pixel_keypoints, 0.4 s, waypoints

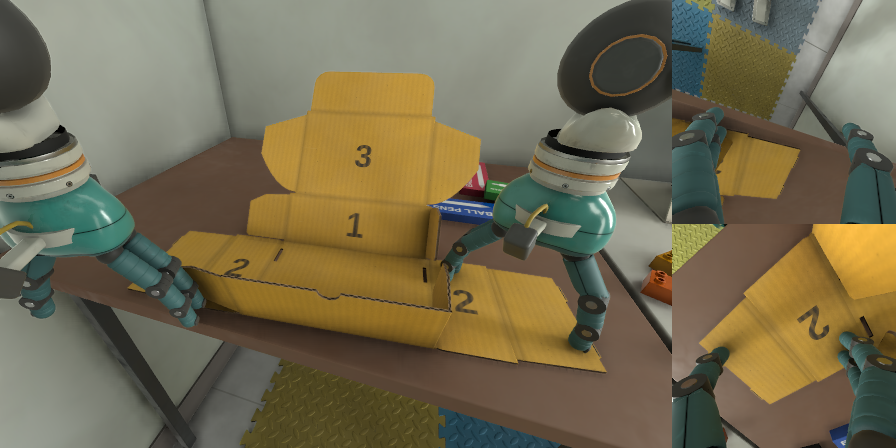R 196 84 327, 0 83 56, -69 -41 59, 123, tips 0 -71 145, 12 68 147, -12 69 147. L -228 86 301, -8 80 60, -100 -3 -9, 126, tips 0 75 145, 12 -74 147, -12 -74 147. Base. Head 13 34. Camera 1049, 0 -83 -56

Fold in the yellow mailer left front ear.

R709486520739675519612574508t500503501i500502500m500500500 L277424647266542668373583556t500499500i500500500m500500500 B500500500
